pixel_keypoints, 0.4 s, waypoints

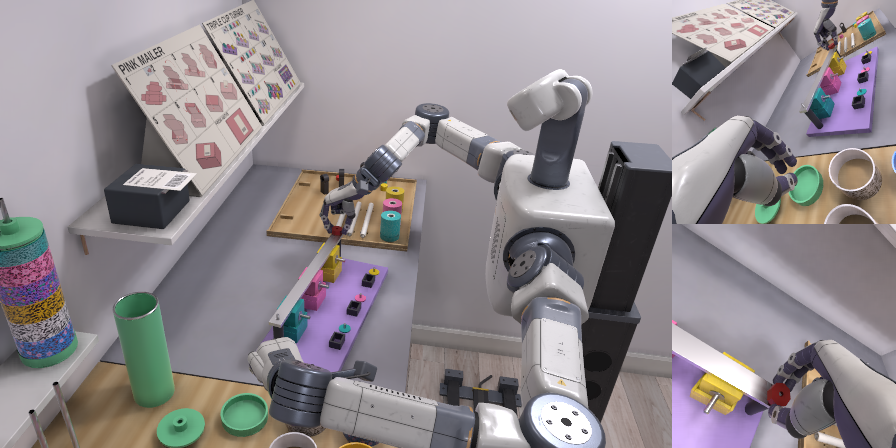R 4 12 1450, -4 88 47, -94 -20 29, 21, tips 14 28 124, 24 64 126, 6 64 125, -10 40 61, -21 40 55. L -88 264 918, -13 65 75, 31 74 -60, 5, tips 15 -37 124, 24 -57 125, 6 -56 126, -10 -40 66, -22 -39 60. Base. Camera 861, 1 -87 -50

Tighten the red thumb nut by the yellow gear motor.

R502443499504507499496502500t506536485i497481493m499485493r500501496l500500497 L451682500t500500500i500500500m500500500r500500500l500500500 B500500500
